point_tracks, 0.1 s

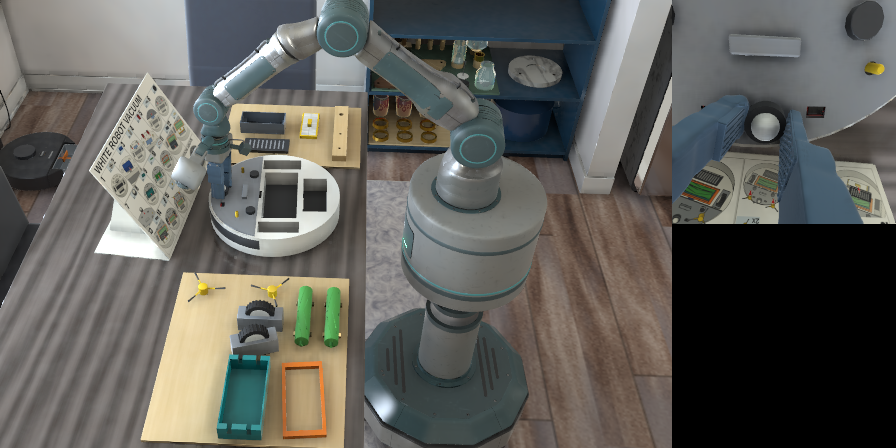R -297 -80 1957, -3 80 60, -24 57 -78, 32. Base. Camera 2103, 2 -74 -67
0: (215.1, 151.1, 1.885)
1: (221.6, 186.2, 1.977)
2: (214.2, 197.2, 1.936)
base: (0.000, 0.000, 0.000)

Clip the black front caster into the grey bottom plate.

0: (215.6, 154.4, 1.892)
1: (221.2, 190.4, 1.980)
2: (215.5, 199.1, 1.947)
